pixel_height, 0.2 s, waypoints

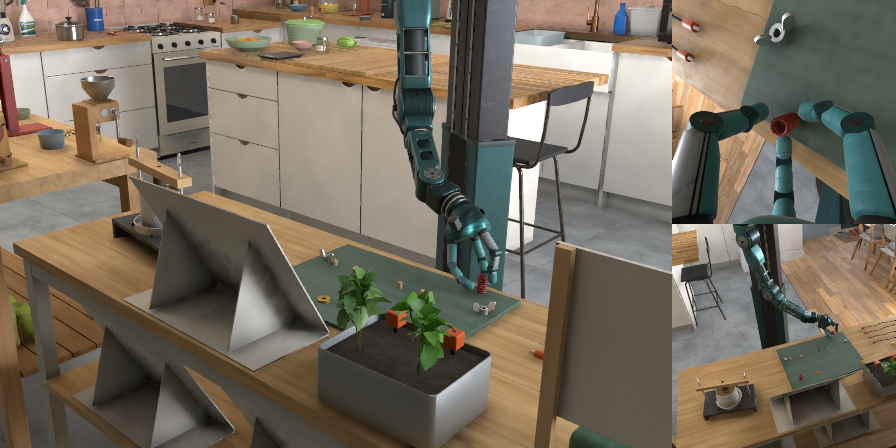R 310 673 1509, 25 85 -47, -55 52 65, 37, tips 0 -27 152, 23 13 153, -23 13 152. Base. Camera 713, 0 34 94, 100 0 0

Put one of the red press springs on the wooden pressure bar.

R481278039500500500501t500499500i500501500m500500500 B500500500
